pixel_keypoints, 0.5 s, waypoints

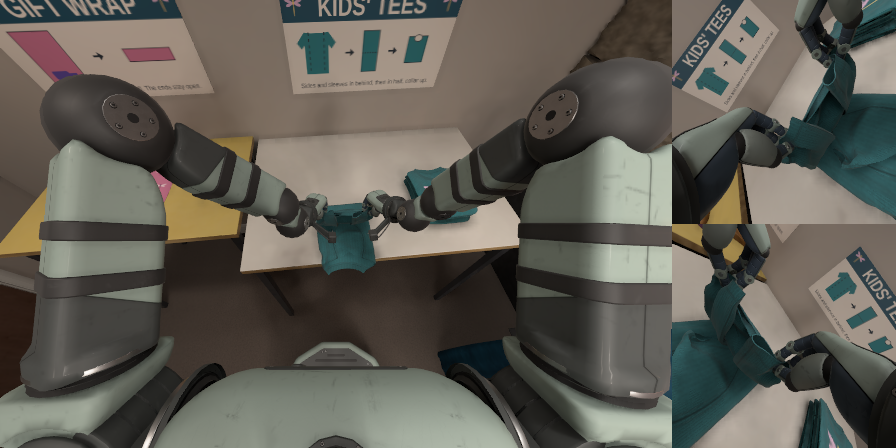R 101 -34 668, -10 37 93, -38 -87 30, 0, tips 14 42 101, 23 46 105, 3 46 105, -11 41 102. L -43 -26 663, 6 37 93, -27 90 -34, 0, tips 12 -42 101, 19 -48 105, 3 -45 104, -11 -42 102. Base. Head 0 56. Camera 676, 0 -56 -83

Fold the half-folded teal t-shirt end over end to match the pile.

R548485502534505511532495506t502518490i494486494m501492496r500500500 L478490498484509508486499504t505482489i497517492m501505497r500500500 B500500500
